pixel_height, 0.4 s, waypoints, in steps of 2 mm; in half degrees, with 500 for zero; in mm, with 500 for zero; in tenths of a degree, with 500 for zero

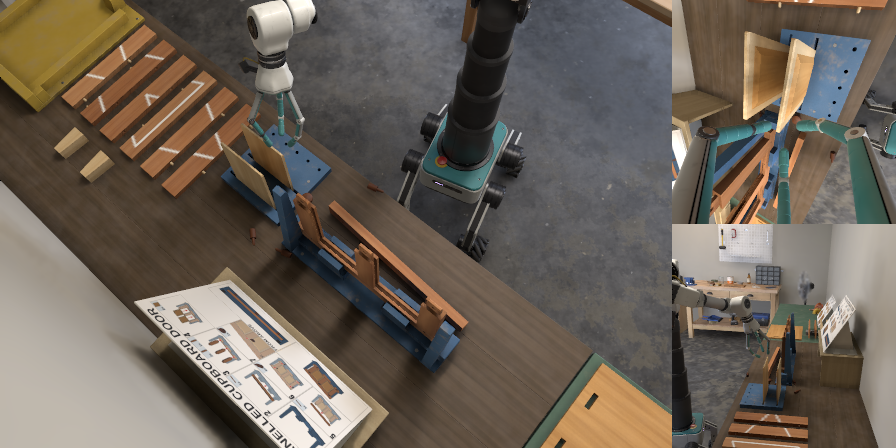R -229 1217 701, -6 91 -40, 86 25 45, 42, tips 0 -27 200, 24 14 200, -24 13 200. Base. Camera 2255, -7 93 36, 100 8 0

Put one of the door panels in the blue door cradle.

R263131518523461485501t500500500i500500500m500501500 B500500500
